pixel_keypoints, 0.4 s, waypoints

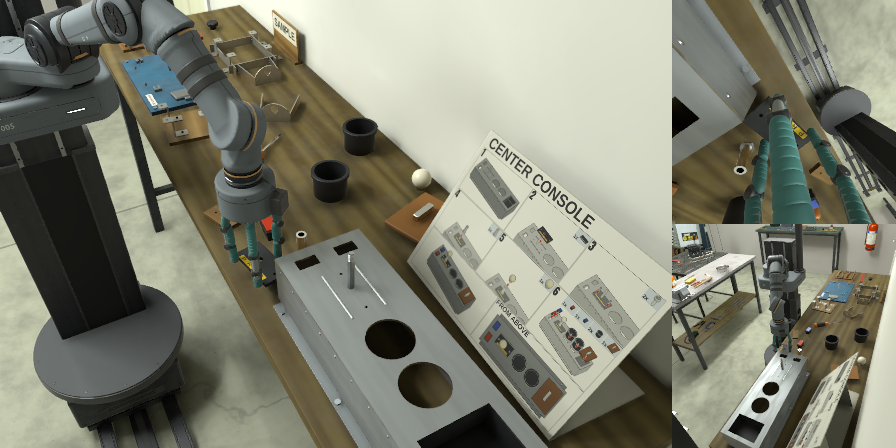R -149 72 1124, 1 76 65, -78 42 -46, 79. Base. Camera 831, -1 -76 -65

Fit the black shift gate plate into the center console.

R376364472410441463360455485 B500500500
